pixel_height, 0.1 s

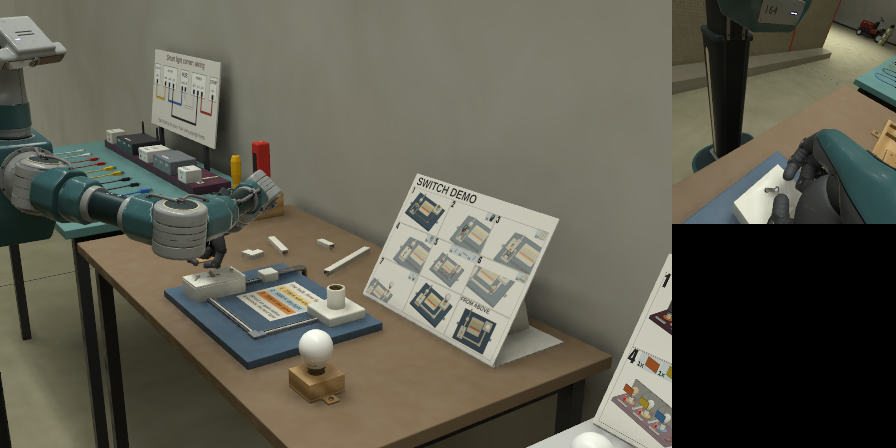R -305 627 1634, -21 93 -30, -85 -3 52, 7, tips 18 30 106, 18 62 107, 6 43 73, -10 40 65, -21 39 59. Base. Camera 688, 0 31 95, 100 1 0

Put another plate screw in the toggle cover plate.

R200271054492496503499t500502500i500500500m500500501r500500500l500500501 B500500500
